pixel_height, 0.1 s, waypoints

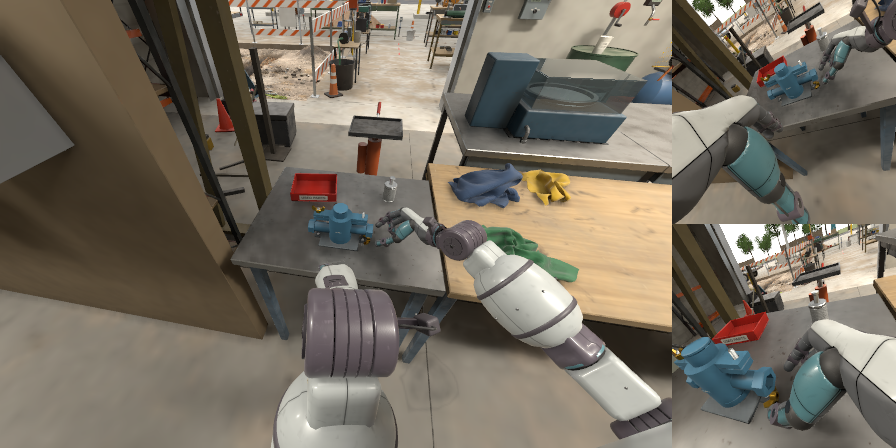R 143 575 529, -76 64 10, 13 -1 99, 38, tips 21 18 153, 22 98 154, 9 54 93. L 8 467 212, 0 100 0, 21 0 -98, 119, tips 21 13 152, 30 -130 154, 6 -130 154. Base. Head -12 45. Camera 623, 0 71 70, 100 0 0

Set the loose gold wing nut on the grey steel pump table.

R370235028500500498501t500500500i500500500m500501500 L339313155 B500501500 E496500
